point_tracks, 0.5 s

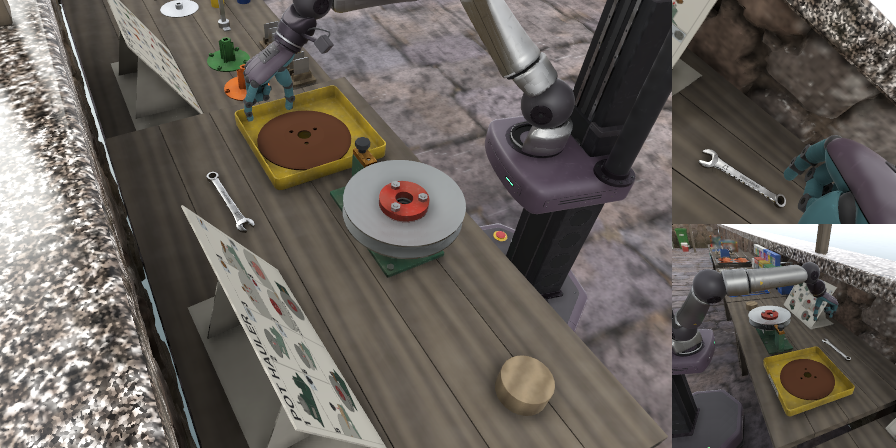R -139 -238 1139, -1 68 73, -88 34 -33, 49, tips 15 3 124, 15 90 125, 6 43 74, -10 40 66, -21 39 60. Base. Camera 1674, 1 -68 -73
0: (263.4, 56.7, 1.051)
1: (283.5, 104.3, 1.150)
2: (253.0, 113.3, 1.128)
3: (0.015, 0.003, 0.124)
4: (0.015, 0.090, 0.125)
5: (0.006, 0.043, 0.074)
6: (-0.010, 0.040, 0.066)
7: (-0.021, 0.039, 0.060)
base: (0.000, 0.000, 0.000)

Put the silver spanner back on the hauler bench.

done
